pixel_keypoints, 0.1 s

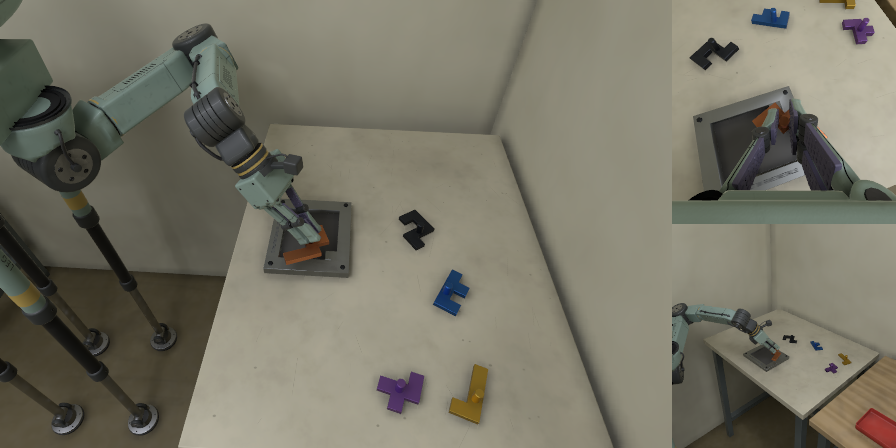R -49 11 743, 56 71 43, -38 68 -63, 13. Camera 643, 2 -68 -73

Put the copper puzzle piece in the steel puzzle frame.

R445415545482494519475504533
